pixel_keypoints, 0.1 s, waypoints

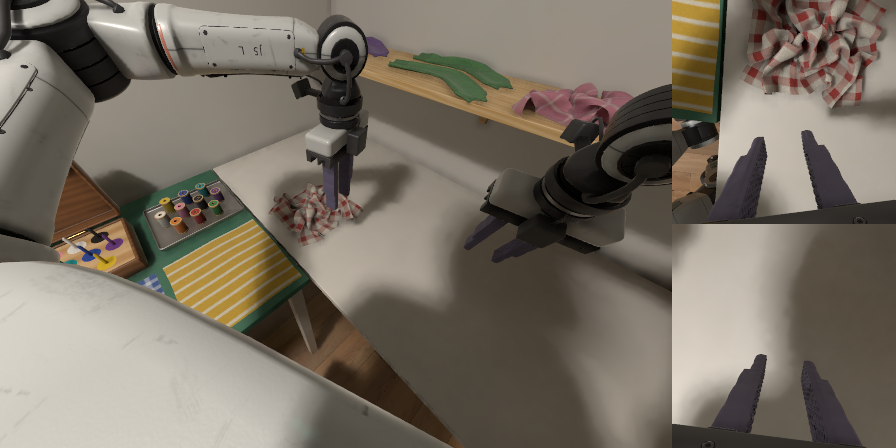R 273 45 411, 5 44 89, 86 44 -27, 39. L 5 -61 489, 0 64 77, 53 -65 55, 39. Base. Head 24 49. Camera 1279, 0 -65 -76

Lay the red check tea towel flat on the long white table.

R690488512627522509659543512 L497382512506446507488466515 E499500
